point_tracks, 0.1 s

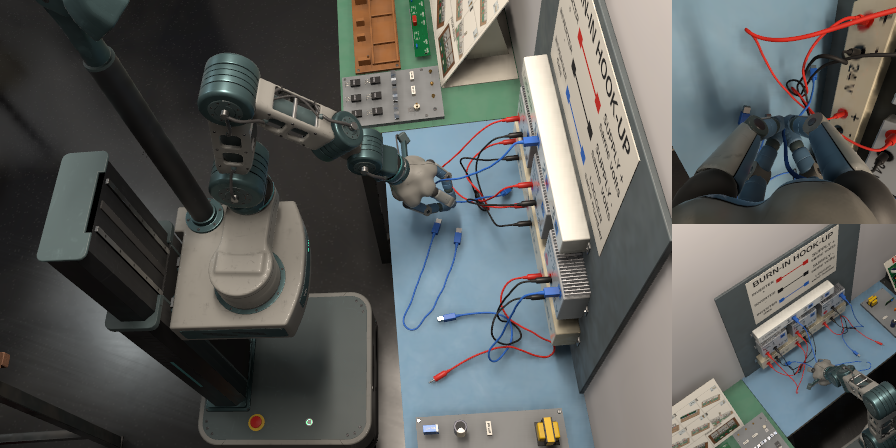R 237 -51 1458, 70 33 64, 53 37 -77, 0, tips 0 -8 160, 10 0 159, 0 10 159, -9 0 161. Base. Camera 1377, -16 -47 -87
0: (410.2, 178.5, 1.381)
1: (442.0, 197.7, 1.465)
2: (448.1, 200.9, 1.450)
3: (0.000, -0.008, 0.160)
4: (0.010, 0.000, 0.159)
5: (0.000, 0.010, 0.159)
6: (-0.009, 0.000, 0.161)
base: (0.000, 0.000, 0.000)

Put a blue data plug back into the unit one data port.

0: (410.0, 177.2, 1.377)
1: (442.0, 196.5, 1.461)
2: (448.0, 199.7, 1.446)
3: (0.000, 0.030, 0.130)
4: (-0.037, 0.000, 0.115)
5: (0.000, -0.037, 0.116)
6: (0.041, 0.000, 0.113)
base: (0.000, 0.000, -0.001)
